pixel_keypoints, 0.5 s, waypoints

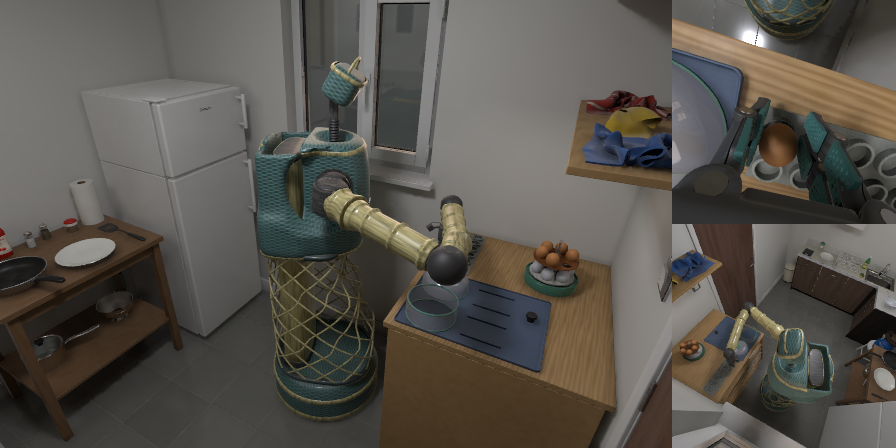R 454 132 1695, 0 88 47, 50 -41 76, 43. Base. Camera 956, 0 -88 -47

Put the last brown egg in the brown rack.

R626499467617540475625535462 B500500500
